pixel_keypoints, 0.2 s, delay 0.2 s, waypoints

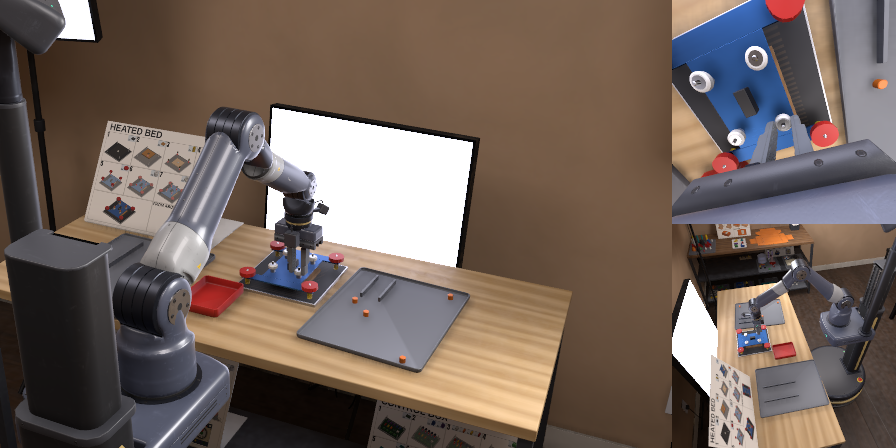R -94 110 1955, -3 91 42, 90 21 -39, 22. Base. Camera 976, 3 -91 -42

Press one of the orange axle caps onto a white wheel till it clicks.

R462500500452562501471569499 B501500500
